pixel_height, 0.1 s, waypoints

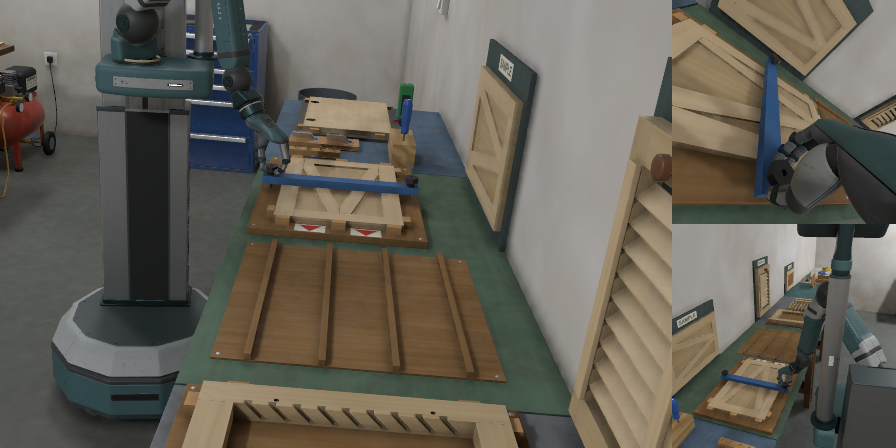R -116 589 1823, -1 100 -2, 85 0 -52, 28, tips 11 24 124, 25 66 125, 7 68 124. Base. Camera 643, 3 37 93, 100 -8 0

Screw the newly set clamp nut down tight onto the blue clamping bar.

R270167055512521491486t509536486i497484495m499484494 B500500500
